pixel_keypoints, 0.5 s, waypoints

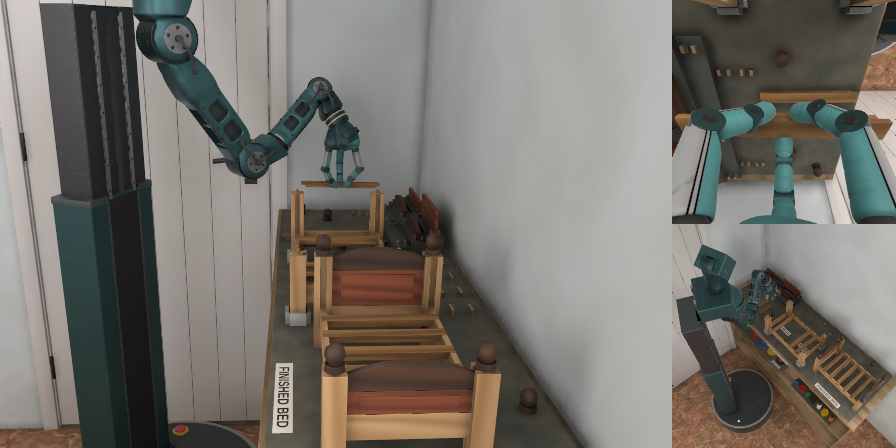R 13 -111 1658, -2 95 30, -89 -15 42, 25, tips 0 -18 150, 14 8 151, -24 14 152. Base. Camera 580, 2 -95 -30

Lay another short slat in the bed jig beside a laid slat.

R515361414519435417508433414t500503499i493496496m511494495 B500500500
